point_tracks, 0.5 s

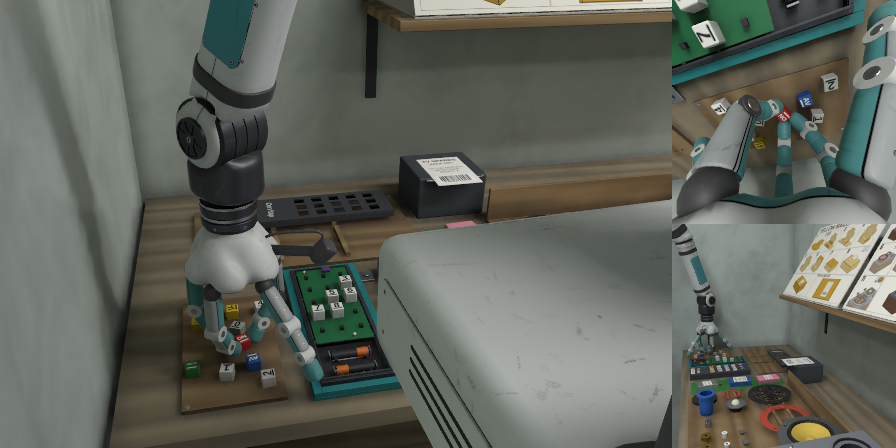R -111 130 708, 0 89 46, -85 24 -47, 14, tips 0 -15 147, 108 -35 133, 8 12 147, -9 13 146, -107 -35 134. Base. Camera 1289, 0 -89 -46
0: (231.5, 245.3, 0.653)
1: (253.0, 330.7, 0.716)
2: (225.8, 340.5, 0.700)
3: (0.000, -0.015, 0.147)
4: (0.108, -0.035, 0.133)
5: (0.008, 0.012, 0.147)
6: (-0.009, 0.013, 0.146)
7: (-0.107, -0.035, 0.134)
base: (0.000, 0.000, 0.000)

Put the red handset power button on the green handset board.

0: (266.6, 191.0, 0.696)
1: (279.3, 278.8, 0.754)
2: (263.6, 282.1, 0.747)
3: (0.000, -0.012, 0.145)
4: (0.104, -0.033, 0.136)
5: (0.007, 0.009, 0.146)
6: (-0.008, 0.011, 0.145)
7: (-0.104, -0.034, 0.137)
